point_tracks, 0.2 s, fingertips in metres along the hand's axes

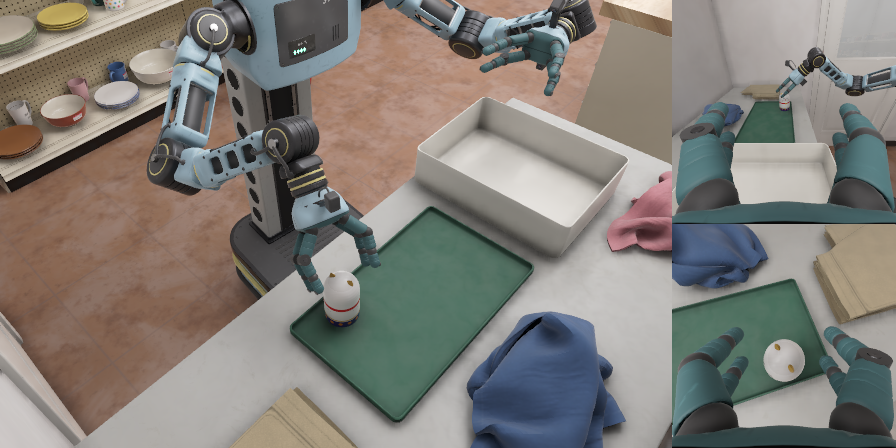R 9 75 846, 36 93 10, -87 37 -32, 83, tips 19 -50 131, 19 50 131, -19 50 131, -19 -50 131. L 339 -286 999, -67 59 -44, -73 -46 50, 112, tips 19 66 131, 19 -66 131, -19 -66 131, -19 66 131. Camera 1589, -2 -69 -72
0: (313.5, 199.2, 0.835)
1: (368.9, 257.8, 0.863)
2: (311.8, 283.8, 0.830)
3 thumb: (0.019, -0.050, 0.131)
4 index: (0.019, 0.050, 0.131)
5 middle: (-0.019, 0.050, 0.131)
6 ring: (-0.019, -0.050, 0.131)
10: (549.8, 40.3, 1.052)
11: (486.6, 58.0, 1.032)
12: (550.8, 80.5, 0.966)
13 thumb: (0.019, 0.066, 0.131)
14 index: (0.019, -0.066, 0.131)
15 middle: (-0.019, -0.066, 0.131)
16 ring: (-0.019, 0.066, 0.131)

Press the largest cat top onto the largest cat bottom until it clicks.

0: (302.3, 166.1, 0.822)
1: (359.0, 226.7, 0.851)
2: (300.5, 251.8, 0.818)
10: (549.8, 40.3, 1.052)
11: (486.6, 58.0, 1.032)
12: (550.8, 80.4, 0.966)
